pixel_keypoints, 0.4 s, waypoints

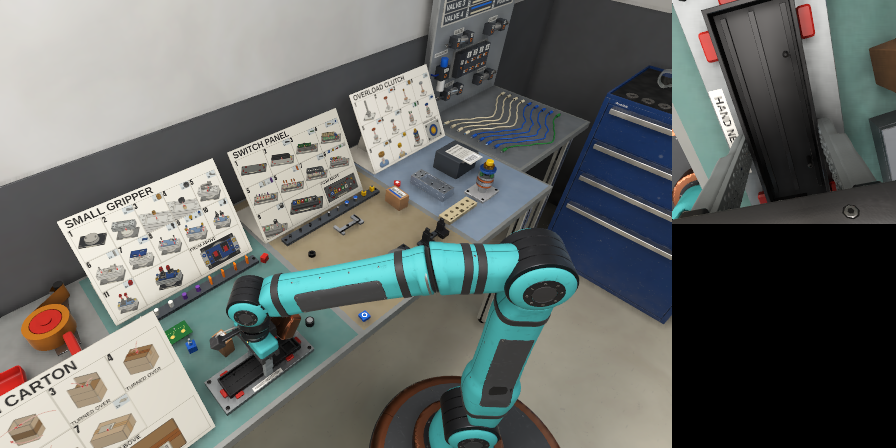R -180 326 1052, -2 75 66, -66 -50 56, 55. Base. Camera 975, 0 -74 -67

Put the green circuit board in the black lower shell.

R419658500435722496413684504
